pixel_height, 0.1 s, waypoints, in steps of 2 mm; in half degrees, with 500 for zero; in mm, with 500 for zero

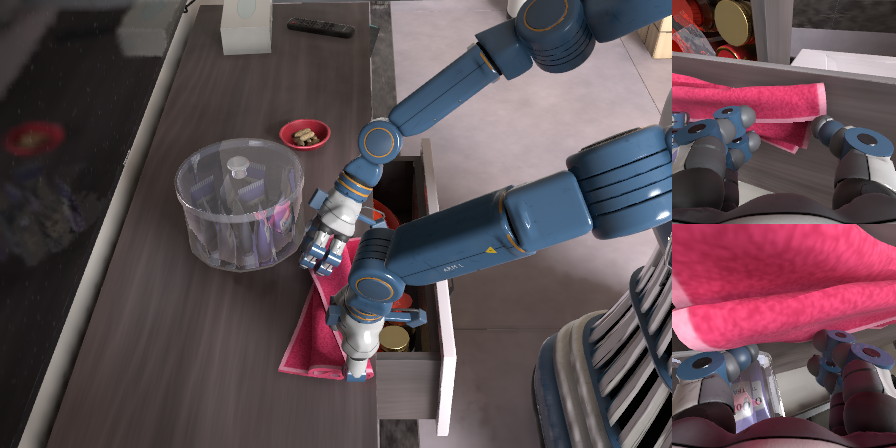R -64 891 975, -53 77 -35, 17 -30 -94, 49, tips 0 -36 116, 15 36 117, -15 35 117. L -6 873 759, -20 95 26, 6 27 -96, 50, tips 0 37 116, 15 -36 117, -15 -36 117. Camera 1345, -2 65 76, 100 3 0

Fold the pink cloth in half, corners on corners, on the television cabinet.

R313252226500500500501t500498500i500500500m500500500 L348343236500500501501t500500500i500500500m500500500
